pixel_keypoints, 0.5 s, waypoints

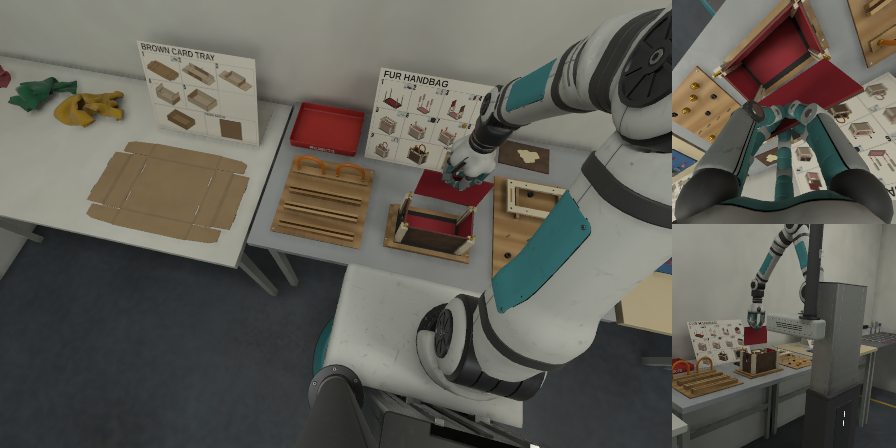R 312 -114 792, 0 39 92, 22 -90 38, 12, tips 0 -10 145, 11 -4 148, 8 13 147, -9 13 147, -11 -4 147. Base. Camera 938, 0 -39 -92

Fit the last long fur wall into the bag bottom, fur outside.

R631408531614447535614436527t500503499i496506497m498494498r503495497l504505497
